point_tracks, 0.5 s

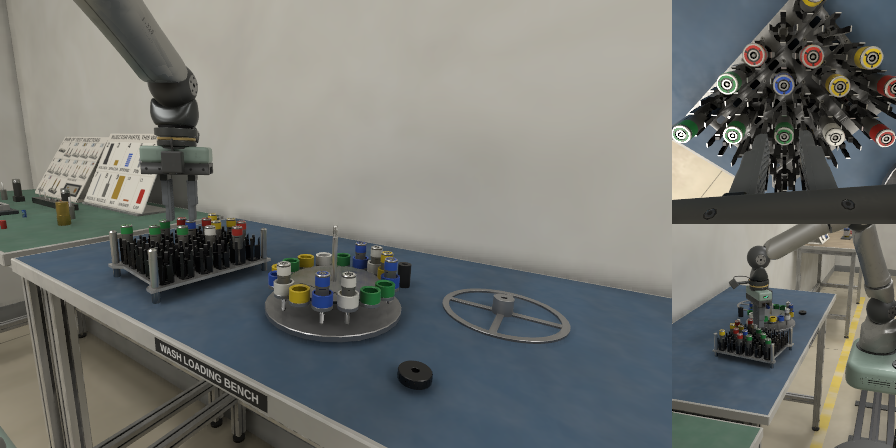R -283 -19 641, -3 98 21, 98 -1 18, 27. Camera 243, 3 -98 -21
0: (176.3, 146.0, 0.616)
1: (166.8, 212.9, 0.637)
2: (194.0, 212.8, 0.646)

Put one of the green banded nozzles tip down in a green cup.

0: (177.4, 162.0, 0.622)
1: (167.9, 227.8, 0.643)
2: (194.9, 227.5, 0.652)
